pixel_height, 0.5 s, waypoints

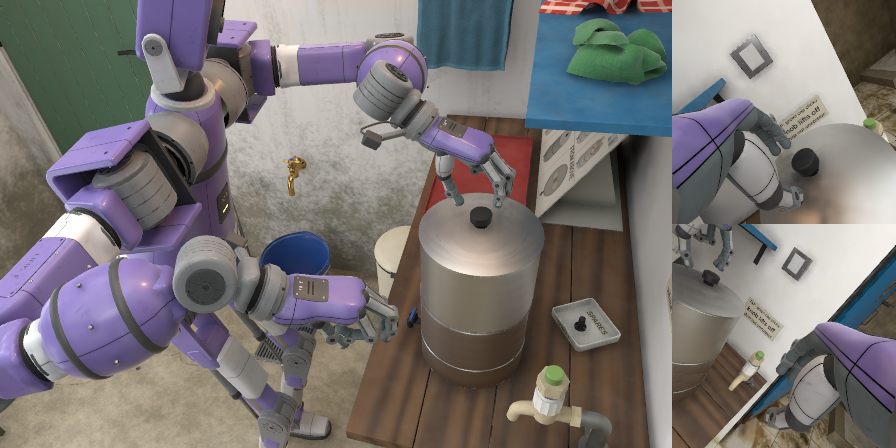R -36 570 425, 31 95 1, 95 -31 1, 42, tips 15 19 124, 23 75 126, 6 75 126, -10 40 66. L 155 557 659, 25 96 -13, -87 29 41, 48, tips 15 -15 124, 24 -78 125, 6 -78 125, -10 -40 66. Base. Camera 921, -8 66 75, 99 12 0

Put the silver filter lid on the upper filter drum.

R361333351500500500501t500500500i500500500m500500500r500500499 L463150374502499501514t500507500i500492500m500492500r500500500 B500500500
